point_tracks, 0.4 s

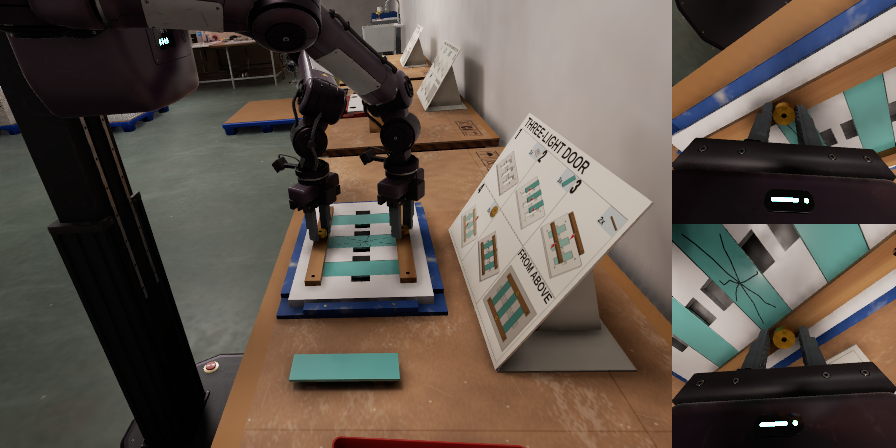R 142 7 910, 9 88 47, 62 -41 67, 37. L -35 16 929, 9 88 47, 62 -42 66, 29. Base. Camera 489, -9 -88 -46
0: (400.4, 174.1, 0.854)
1: (394.2, 232.2, 0.891)
2: (408.0, 221.0, 0.929)
10: (312.7, 179.4, 0.872)
11: (326.0, 225.6, 0.945)
12: (311.6, 235.2, 0.913)
base: (0.000, 0.000, 0.000)

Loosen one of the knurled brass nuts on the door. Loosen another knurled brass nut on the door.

0: (400.5, 174.2, 0.853)
1: (394.3, 232.3, 0.890)
2: (408.2, 221.1, 0.928)
10: (312.8, 179.6, 0.872)
11: (327.5, 225.0, 0.947)
12: (310.3, 236.4, 0.909)
